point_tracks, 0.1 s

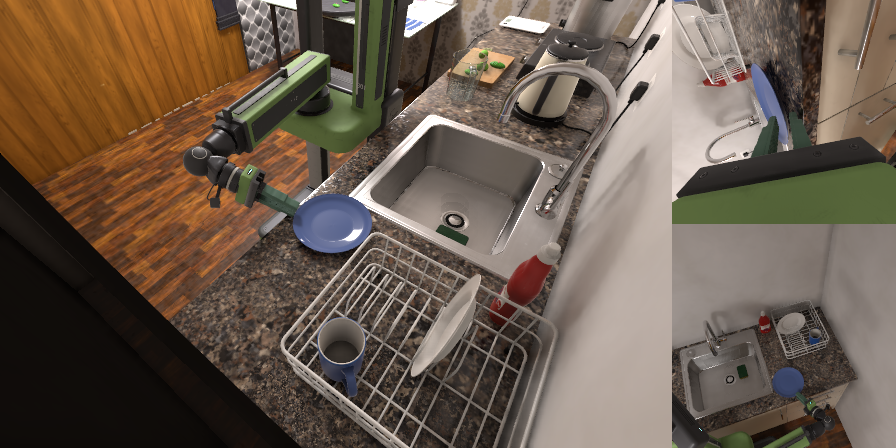R -113 -41 859, 88 44 15, -37 47 80, 21. Camera 1558, -1 -65 -76
0: (248.7, 185.9, 0.841)
1: (293.6, 203.1, 0.843)
2: (289.4, 211.2, 0.875)

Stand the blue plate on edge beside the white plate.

0: (253.6, 187.9, 0.836)
1: (299.2, 204.3, 0.840)
2: (294.7, 212.5, 0.872)
